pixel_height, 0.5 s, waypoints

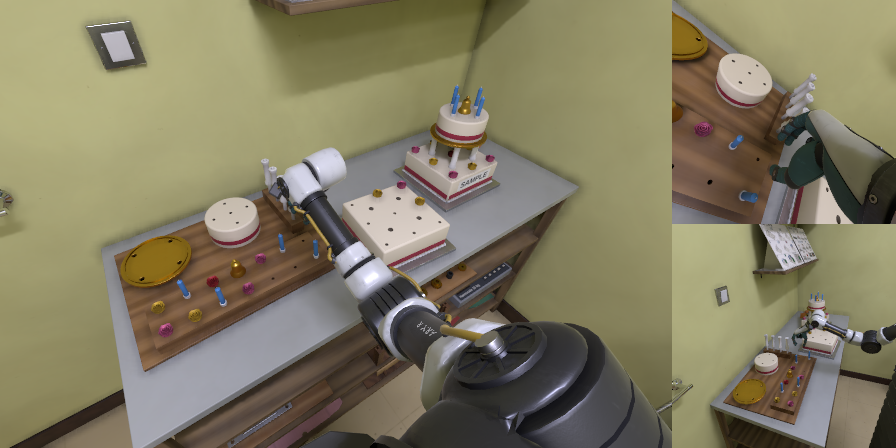R -91 571 627, 0 100 0, -53 0 85, 39, tips 15 20 124, 24 74 126, 7 74 125, -10 40 66, -22 39 60. Base. Head -41 44. Camera 717, 0 70 72, 100 0 0

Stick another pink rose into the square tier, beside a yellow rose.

R263243091500472501499t500499500i500500500l500500500 B500500500 E500500
